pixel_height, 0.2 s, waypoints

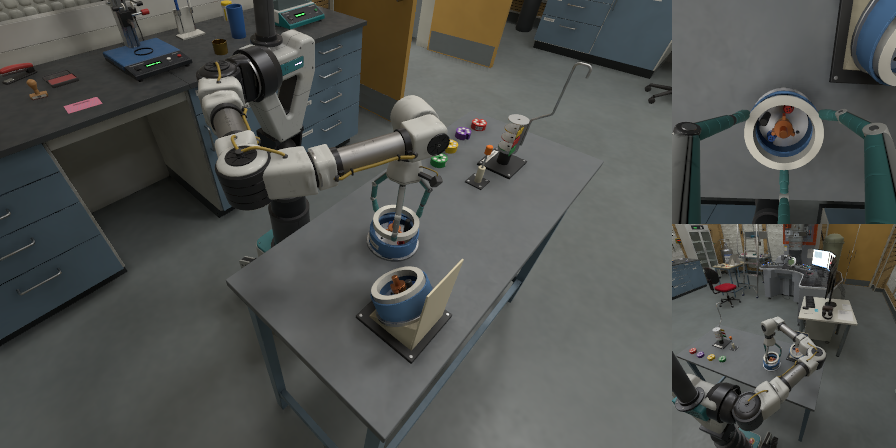R 158 682 690, -1 100 -1, -95 -1 -32, 114, tips 0 -64 199, 56 32 200, -54 32 199. Base. Camera 767, 0 71 70, 100 0 0

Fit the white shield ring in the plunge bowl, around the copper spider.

R395223071500500500485t500511500i485491501m517490500 B500500500
